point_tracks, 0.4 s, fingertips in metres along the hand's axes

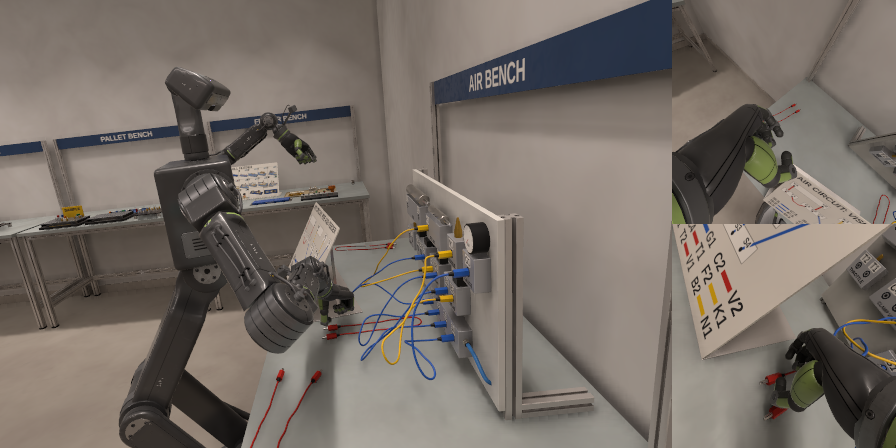R -3 263 1097, 9 94 34, 57 -32 75, 19, tips 17 24 106, 17 71 108, 6 44 74, -10 40 66, -21 39 60. L -96 -241 1538, 49 79 -38, -51 -9 -85, 14, tips 17 -27 106, 17 -67 108, 7 -44 74, -10 -41 65, -21 -39 60. Base. Camera 554, -11 -96 -25
0: (330.0, 279.8, 1.056)
1: (329.8, 322.2, 1.082)
2: (337.9, 315.1, 1.111)
3 thumb: (0.017, 0.024, 0.106)
4 index: (0.017, 0.071, 0.108)
5 middle: (0.006, 0.044, 0.074)
6 ring: (-0.010, 0.040, 0.066)
7 little: (-0.021, 0.039, 0.060)
10: (295.9, 138.7, 1.583)
11: (307.5, 159.7, 1.524)
12: (312.5, 161.6, 1.553)
13 thumb: (0.017, -0.027, 0.106)
14 index: (0.017, -0.067, 0.108)
15 middle: (0.007, -0.044, 0.074)
16 ring: (-0.010, -0.041, 0.065)
17 little: (-0.021, -0.039, 0.060)
base: (0.000, 0.000, 0.000)

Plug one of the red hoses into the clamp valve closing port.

0: (325.1, 288.4, 1.058)
1: (324.7, 330.7, 1.082)
2: (333.1, 323.7, 1.111)
4 index: (0.016, 0.071, 0.108)
6 ring: (-0.010, 0.040, 0.067)
10: (295.9, 138.6, 1.583)
11: (307.5, 159.6, 1.524)
12: (312.5, 161.6, 1.553)
14 index: (0.018, -0.068, 0.108)
17 little: (-0.021, -0.039, 0.059)
